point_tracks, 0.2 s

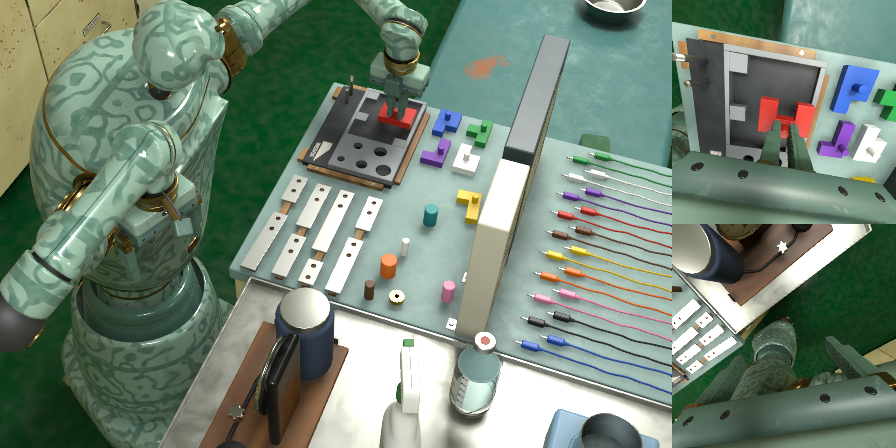R -258 39 1406, -3 65 76, -68 54 -49, 110. L 124 -233 1925, -2 65 76, 91 32 -25, 11. Base. Camera 1359, 2 -66 -75
0: (154.0, 195.2, 1.315)
1: (196.0, 225.7, 1.438)
2: (129.6, 273.9, 1.373)
10: (399.5, 64.5, 1.834)
11: (402.2, 112.2, 1.921)
12: (388.3, 107.9, 1.929)
base: (0.000, 0.000, 0.000)

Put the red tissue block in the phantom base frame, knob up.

0: (154.0, 195.5, 1.315)
1: (196.0, 225.8, 1.438)
2: (129.5, 274.1, 1.373)
10: (399.6, 66.3, 1.838)
11: (399.8, 113.1, 1.926)
12: (390.7, 110.3, 1.931)
